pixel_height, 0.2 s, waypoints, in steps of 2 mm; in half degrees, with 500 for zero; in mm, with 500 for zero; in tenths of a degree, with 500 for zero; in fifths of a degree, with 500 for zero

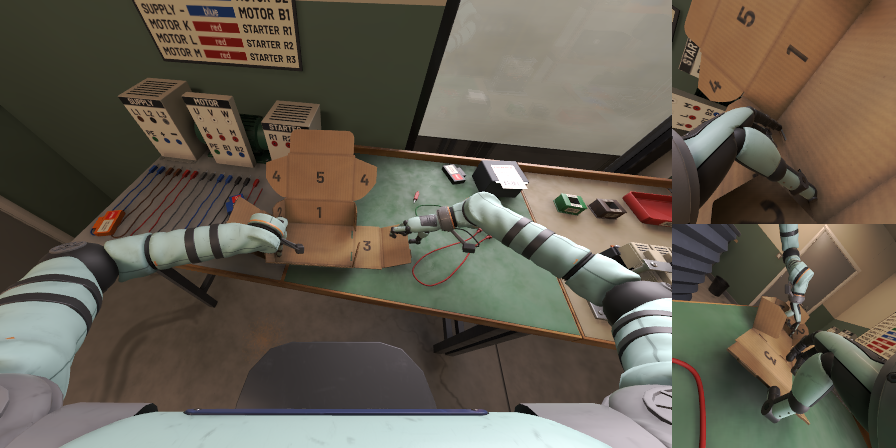R 181 537 339, -38 93 3, -92 -38 6, 27, tips 14 11 91, 13 66 91, 5 36 63. L -164 570 364, -14 99 1, -3 1 -100, 60, tips 12 10 103, 12 -88 104, 5 -37 63. Base. Head 0 50. Camera 1431, 0 80 59, 100 0 0

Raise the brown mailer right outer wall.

R397238450500500504496t500504499i500499500m500500500 L281240426498500500485t505490503i503515503 B500500500
